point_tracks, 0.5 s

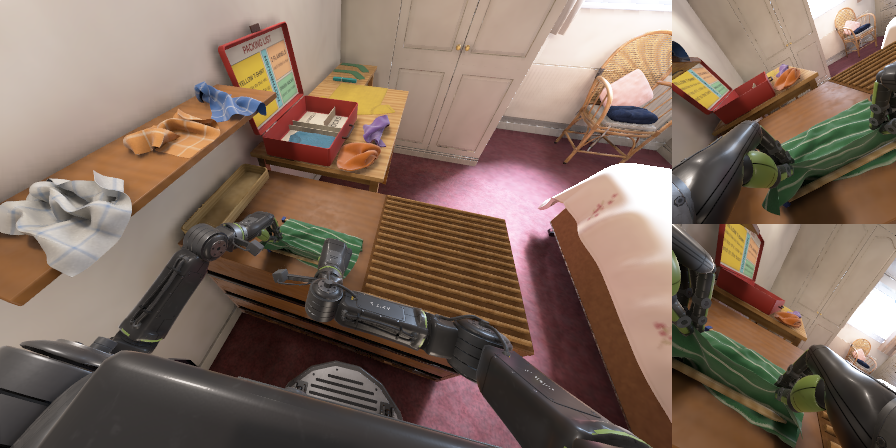R -22 93 657, -6 23 97, 27 -93 24, 0, tips 14 42 125, 21 51 126, 4 49 126, -12 47 122, -27 49 110. L -176 39 671, 26 46 85, -30 87 -38, 0, tips 14 -41 125, 22 -51 126, 4 -50 125, -13 -47 122, -27 -49 109. Base. Head 12 50. Camera 1314, 0 -64 -77
0: (329.0, 249.9, 0.540)
1: (326.6, 257.9, 0.654)
2: (328.6, 251.3, 0.659)
3: (0.014, 0.042, 0.125)
4: (0.021, 0.051, 0.126)
5: (0.004, 0.049, 0.126)
6: (-0.012, 0.047, 0.122)
7: (-0.027, 0.049, 0.110)
10: (253.4, 216.7, 0.569)
11: (274.9, 239.1, 0.667)
12: (277.6, 233.2, 0.675)
13: (0.014, -0.041, 0.125)
14: (0.022, -0.051, 0.126)
15: (0.004, -0.050, 0.125)
16: (-0.013, -0.047, 0.122)
17: (-0.027, -0.049, 0.109)
base: (0.000, 0.000, 0.000)
head: (0.208, 0.872)

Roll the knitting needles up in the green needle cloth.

0: (331.3, 236.6, 0.532)
1: (328.3, 247.9, 0.645)
2: (330.3, 241.3, 0.651)
3: (0.017, 0.061, 0.117)
4: (0.021, 0.040, 0.121)
5: (0.005, 0.043, 0.123)
7: (-0.028, 0.049, 0.109)
10: (254.6, 208.0, 0.567)
11: (276.8, 230.5, 0.666)
12: (279.3, 224.5, 0.673)
13: (0.016, -0.058, 0.119)
14: (0.020, -0.040, 0.122)
15: (0.005, -0.046, 0.123)
16: (-0.013, -0.048, 0.122)
head: (0.206, 0.872)
